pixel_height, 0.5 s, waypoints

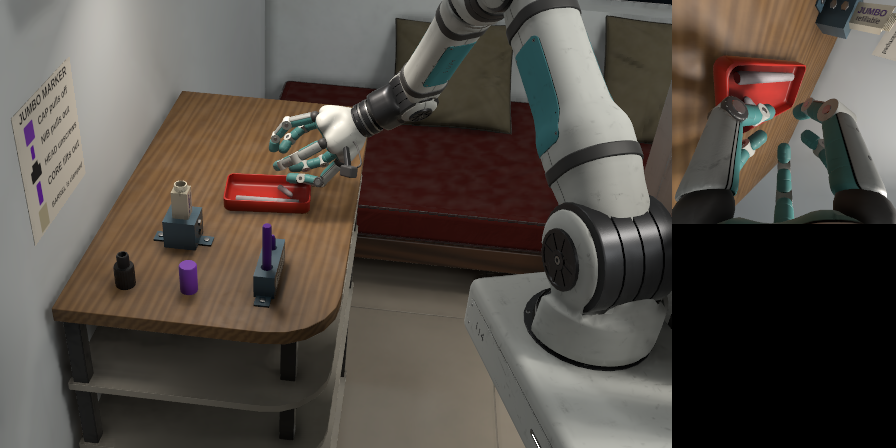R -49 743 1270, -82 57 7, -41 -66 63, 46, tips 0 -31 146, 29 -9 147, 18 25 147, -18 25 147, -30 -9 147. Camera 813, 3 57 82, 100 -5 0

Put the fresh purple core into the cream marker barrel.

R286153083500500500499t500500500i499501500m500499500r500499500l501500500
